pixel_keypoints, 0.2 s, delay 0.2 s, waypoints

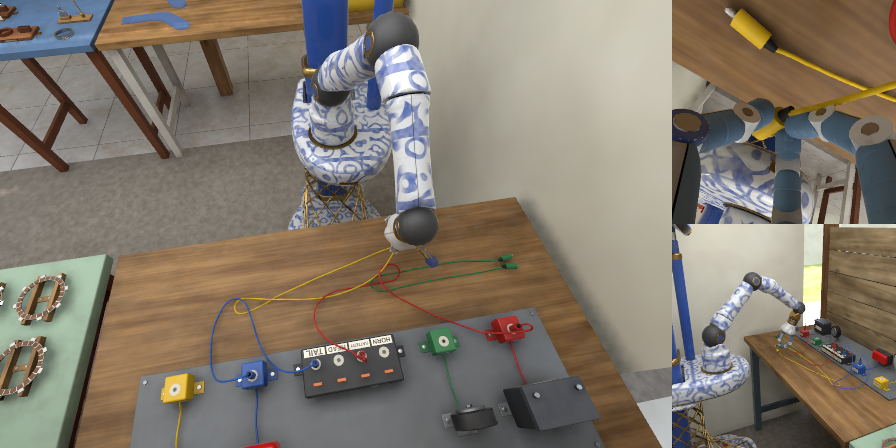R 165 26 798, 8 9 99, -98 17 6, 6, tips 0 -16 145, 5 7 141, -5 7 144. Base. Camera 764, -2 -52 -85

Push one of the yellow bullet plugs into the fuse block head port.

R558481390564511394544516394t500531479i475482476m531479467 B500499500
